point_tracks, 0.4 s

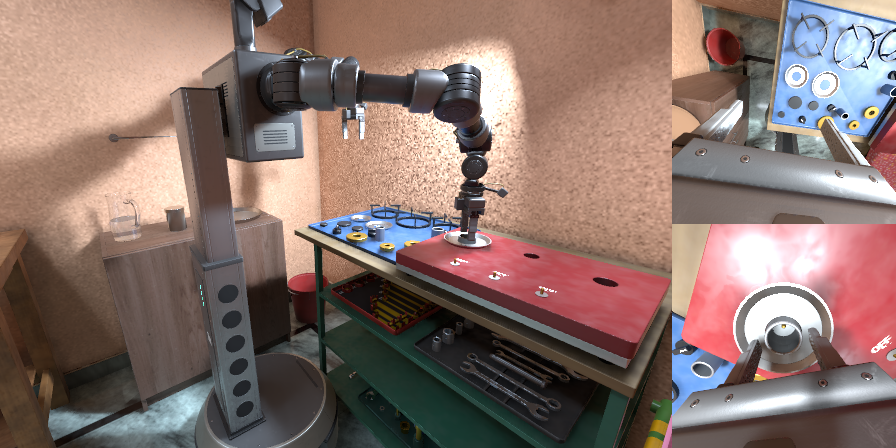R 416 28 978, 2 95 30, -10 30 -95, 66. L 77 -401 1418, 2 95 30, 56 23 -79, 110. Base. Camera 436, -2 -95 -30
0: (470.7, 194.5, 0.942)
1: (462.6, 227.5, 1.019)
2: (470.9, 236.4, 0.937)
10: (351.7, 107.6, 1.383)
11: (360.8, 135.6, 1.367)
12: (343.6, 135.3, 1.470)
base: (0.000, 0.000, 0.000)

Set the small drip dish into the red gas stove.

0: (458.1, 191.6, 0.882)
1: (454.5, 228.4, 0.944)
2: (454.1, 234.5, 0.892)
10: (351.5, 107.5, 1.383)
11: (360.6, 135.6, 1.367)
12: (343.4, 135.3, 1.470)
